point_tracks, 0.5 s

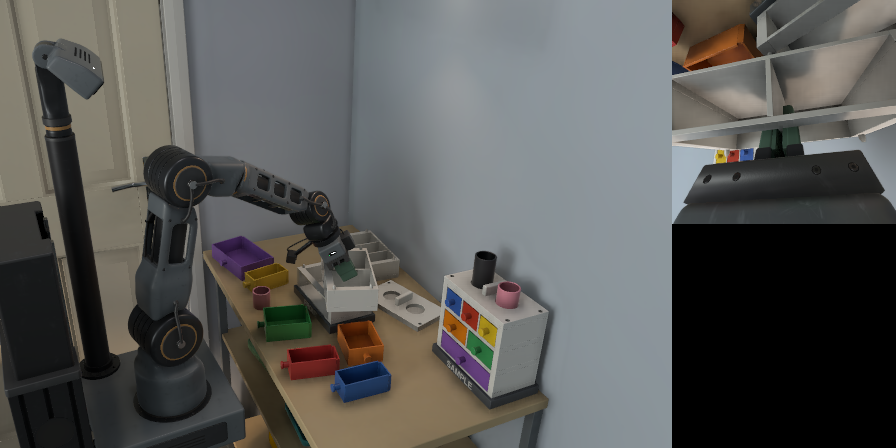R 28 113 1451, 46 79 41, -9 -42 91, 4. Base. Camera 870, 2 -91 -42
0: (322.9, 231.3, 1.402)
1: (347.6, 274.0, 1.440)
2: (346.5, 269.1, 1.461)
base: (0.000, 0.000, 0.000)

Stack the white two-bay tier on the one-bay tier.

0: (313.5, 216.7, 1.458)
1: (336.9, 254.3, 1.515)
2: (333.0, 250.0, 1.535)
